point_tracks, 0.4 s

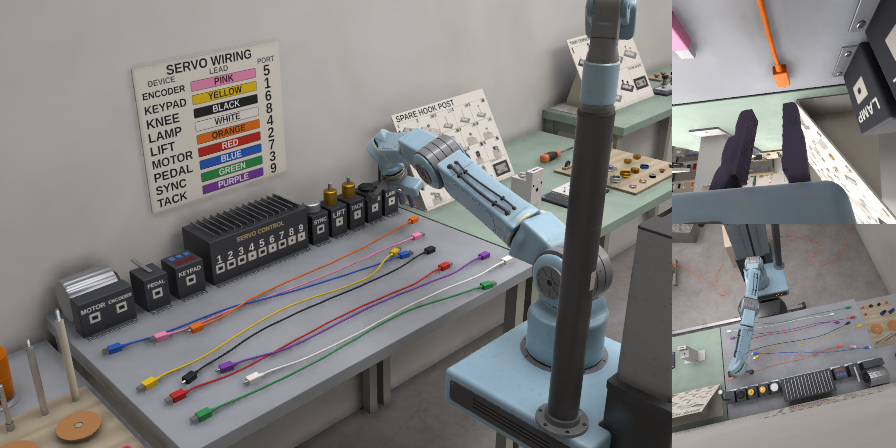R 189 -66 2120, 31 69 65, -74 -25 62, 25. Base. Camera 1705, -3 -91 -41
0: (391.5, 167.6, 2.041)
1: (409.1, 201.2, 2.106)
2: (396.4, 197.4, 2.134)
base: (0.000, 0.000, 0.000)

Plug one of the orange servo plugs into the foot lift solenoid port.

0: (391.0, 173.1, 2.057)
1: (408.9, 206.0, 2.122)
2: (396.6, 202.0, 2.150)
